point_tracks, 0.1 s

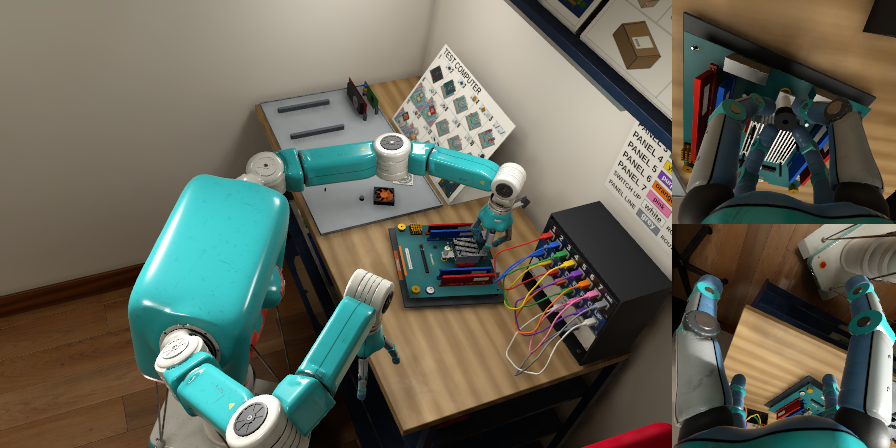R 44 263 1236, -5 68 73, -5 -73 68, 126, tips 0 -73 123, 72 0 123, 0 72 123, -72 0 123. L 395 44 1661, -6 68 73, 96 25 -15, 23, tips 0 19 123, 19 0 123, 0 -17 122, -21 0 124. Base. Camera 1326, 5 -68 -73
0: (363.2, 323.9, 1.149)
1: (360.7, 393.4, 1.187)
2: (355.2, 327.1, 1.286)
3: (0.000, -0.073, 0.123)
4: (0.072, 0.000, 0.123)
5: (0.000, 0.072, 0.123)
6: (-0.072, 0.000, 0.123)
10: (497.9, 208.0, 1.573)
11: (494.9, 242.1, 1.658)
12: (478.4, 237.9, 1.664)
13: (0.000, 0.019, 0.123)
14: (0.019, 0.000, 0.123)
15: (0.000, -0.017, 0.122)
16: (-0.021, 0.000, 0.124)
base: (0.000, 0.000, 0.000)

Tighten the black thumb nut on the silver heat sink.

0: (363.2, 324.5, 1.148)
1: (360.7, 393.9, 1.186)
2: (355.2, 327.6, 1.285)
10: (497.9, 208.7, 1.574)
11: (494.8, 239.7, 1.666)
12: (478.4, 241.7, 1.658)
15: (0.000, -0.020, 0.123)
16: (-0.020, 0.000, 0.123)
base: (0.000, 0.000, -0.001)
